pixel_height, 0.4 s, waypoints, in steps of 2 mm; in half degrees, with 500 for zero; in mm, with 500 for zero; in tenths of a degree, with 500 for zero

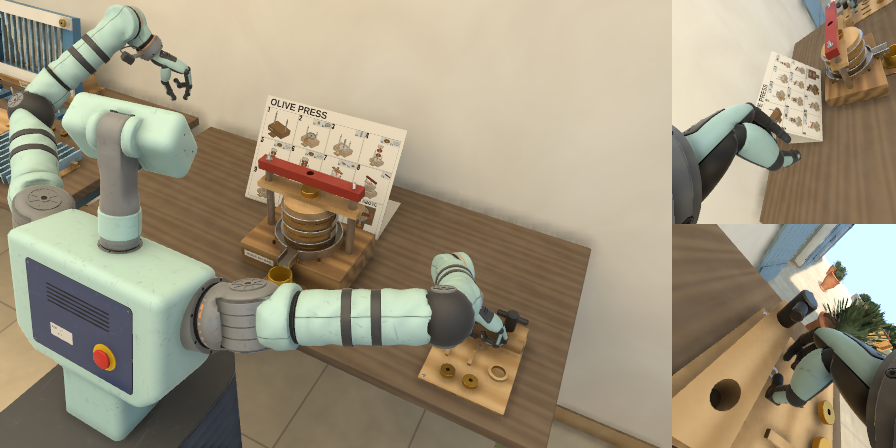R 362 918 758, 0 100 0, 89 0 -47, 13, tips 14 21 90, 15 58 92, 5 36 62. L -362 601 1246, -1 100 -1, -98 -1 -22, 6, tips 13 -26 104, 13 -53 105, 6 -36 62. Base. Camera 1720, 3 62 78, 100 -5 0

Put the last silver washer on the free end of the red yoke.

R480347392500500500499t500501500i500499500m500500500 L179095559500500500499t500499500i500501500m500500500 B500500500
